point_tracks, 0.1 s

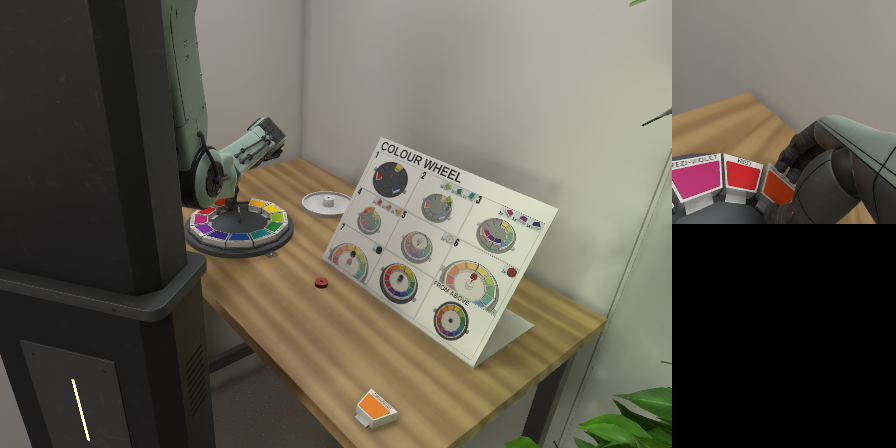R -292 -62 1294, -17 81 57, -70 -51 51, 35, tips 19 29 148, 31 84 150, 8 82 149, -14 52 67. Base. Camera 615, 5 -88 -47
0: (222.8, 157.5, 1.226)
1: (227.1, 204.1, 1.280)
2: (214.6, 193.7, 1.309)
3: (0.019, 0.029, 0.148)
4: (0.031, 0.084, 0.150)
5: (0.008, 0.082, 0.149)
6: (-0.014, 0.052, 0.067)
base: (0.000, 0.000, 0.000)

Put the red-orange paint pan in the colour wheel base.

0: (222.1, 157.6, 1.229)
1: (226.0, 203.4, 1.283)
2: (216.9, 196.5, 1.305)
3: (0.020, 0.041, 0.146)
4: (0.031, 0.074, 0.148)
5: (0.008, 0.075, 0.147)
